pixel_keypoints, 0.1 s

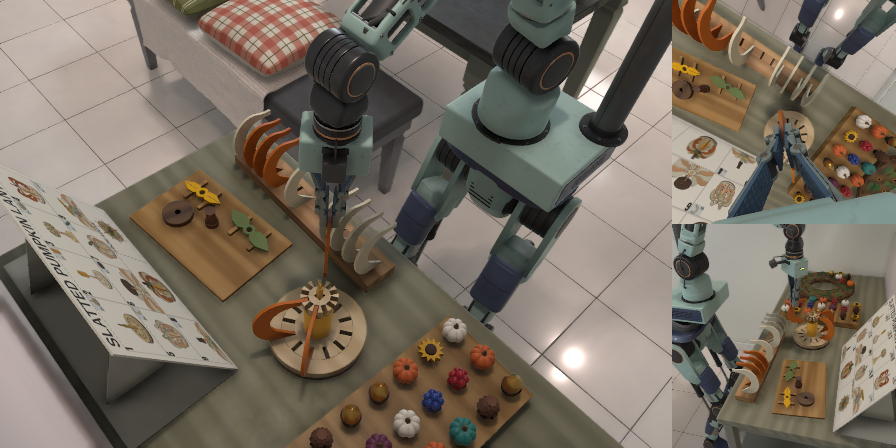R -9 -15 921, -6 61 79, 100 7 2, 4. Base. Camera 939, 6 -61 -79

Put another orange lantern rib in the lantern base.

R498434522488508520501512519 B500500500
